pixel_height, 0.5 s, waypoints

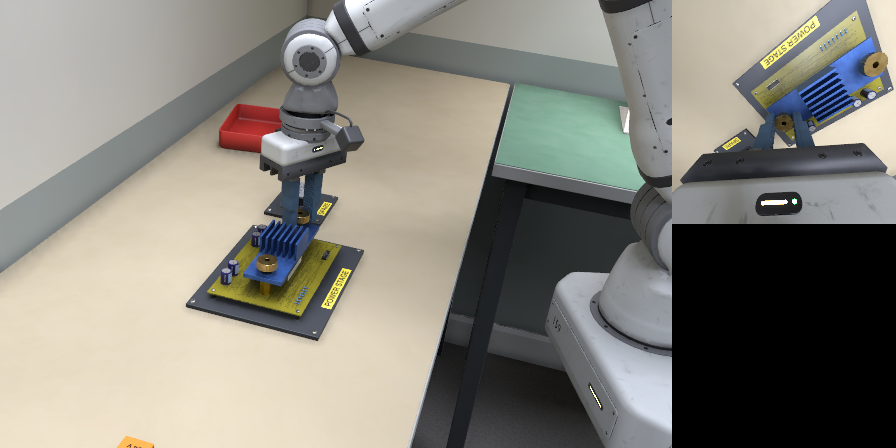R -4 475 888, 1 100 0, -73 0 -68, 25. Base. Camera 540, 5 48 88, 100 -9 0

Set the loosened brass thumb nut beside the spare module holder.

R299212069499437500475 B500500500
